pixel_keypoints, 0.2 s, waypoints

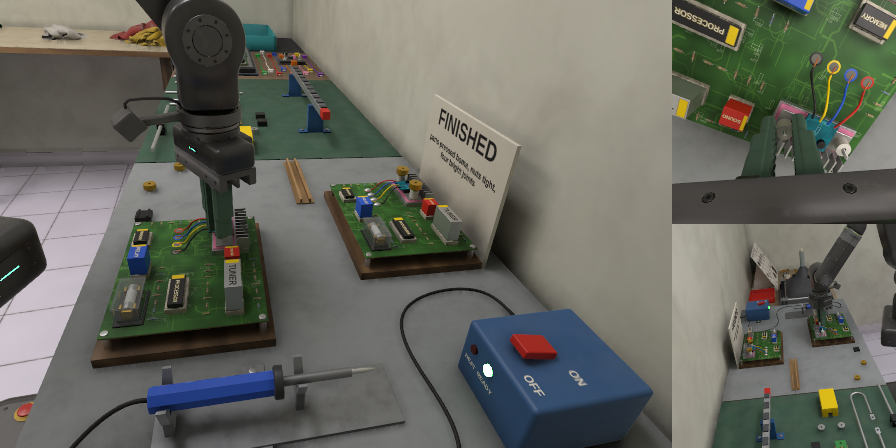R -150 0 548, -7 86 51, -67 -42 62, 12. Base. Camera 361, 7 -86 -51

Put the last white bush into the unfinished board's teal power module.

R376376510387513516380503502 B500500500
